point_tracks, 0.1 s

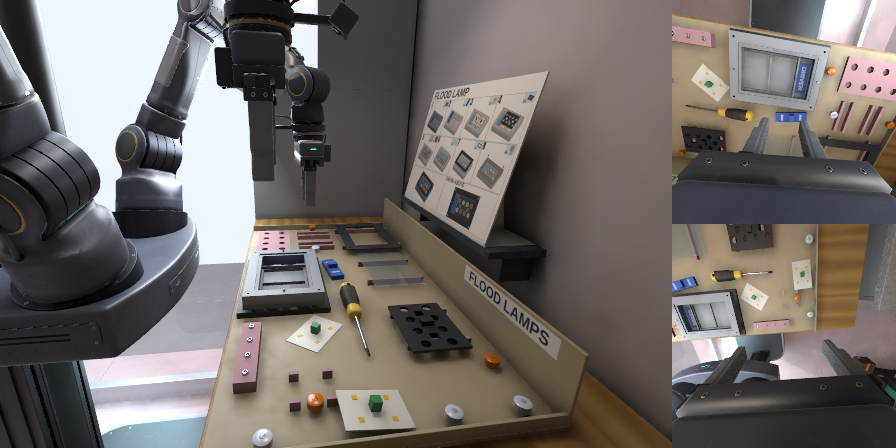R -80 -72 386, -2 95 30, 15 30 -94, 110. L -59 -57 728, -2 95 30, -21 -30 93, 43. Base. Camera 365, 2 -95 -30
0: (260.0, 43.0, 0.350)
1: (266.8, 154.0, 0.447)
2: (261.9, 168.5, 0.325)
10: (307.3, 139.0, 0.692)
11: (305.4, 193.2, 0.757)
12: (309.5, 199.7, 0.699)
base: (0.000, 0.000, 0.000)

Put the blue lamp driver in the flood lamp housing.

0: (260.1, 43.1, 0.350)
1: (266.9, 154.1, 0.447)
2: (262.1, 168.7, 0.325)
10: (316.8, 162.1, 0.720)
11: (314.5, 213.2, 0.779)
12: (318.7, 219.4, 0.733)
